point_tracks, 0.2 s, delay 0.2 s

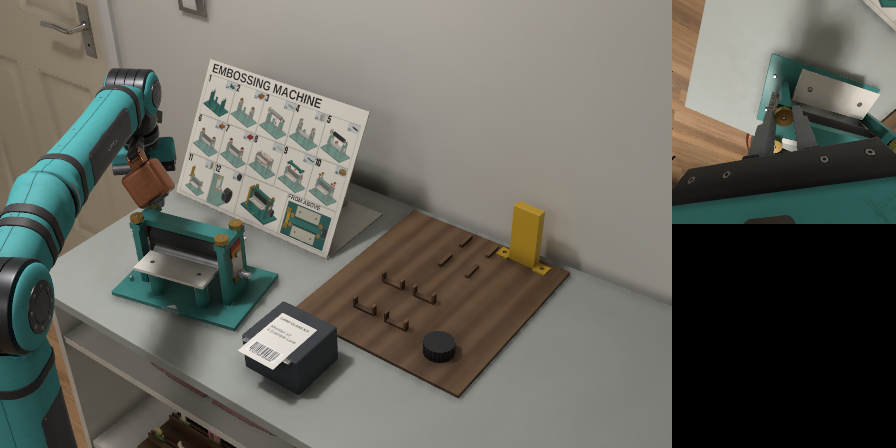R -345 -45 1729, 3 81 58, 99 -8 6, 23. Base. Camera 1117, -3 -81 -58
0: (140.6, 143.6, 1.660)
1: (138.9, 199.9, 1.728)
2: (162.3, 198.0, 1.731)
base: (0.000, 0.000, 0.000)

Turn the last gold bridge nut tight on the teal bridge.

0: (140.6, 143.1, 1.659)
1: (134.9, 199.8, 1.727)
2: (166.3, 197.3, 1.730)
